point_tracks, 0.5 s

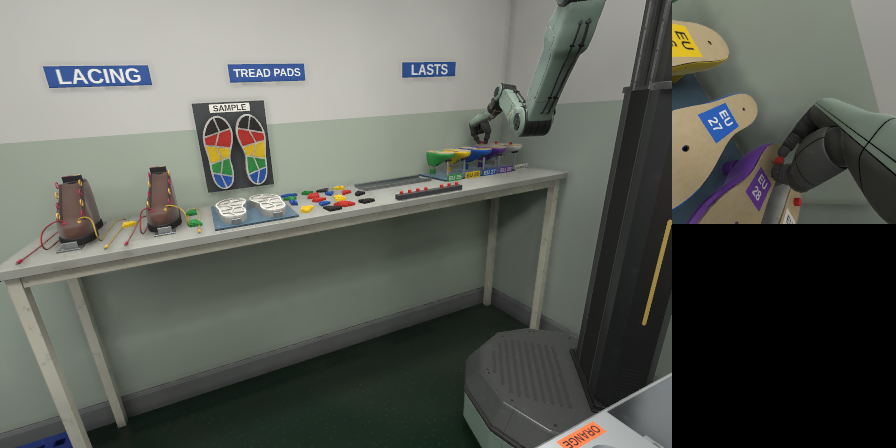R 701 -400 1599, 37 73 58, -58 -31 76, 4, tips 19 40 149, 21 73 150, 8 54 76, -13 51 69. Base. Camera 1111, -7 -95 -31
0: (478.0, 116.9, 1.529)
1: (483.5, 139.9, 1.590)
2: (478.9, 139.3, 1.608)
3: (0.019, 0.040, 0.149)
4: (0.021, 0.073, 0.150)
5: (0.008, 0.054, 0.076)
6: (-0.013, 0.051, 0.069)
base: (0.000, 0.000, 0.000)

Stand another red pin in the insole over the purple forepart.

0: (478.2, 114.4, 1.526)
1: (484.2, 137.7, 1.584)
2: (478.5, 137.0, 1.606)
3: (0.019, 0.036, 0.149)
4: (0.020, 0.077, 0.150)
5: (0.008, 0.052, 0.086)
6: (-0.013, 0.049, 0.079)
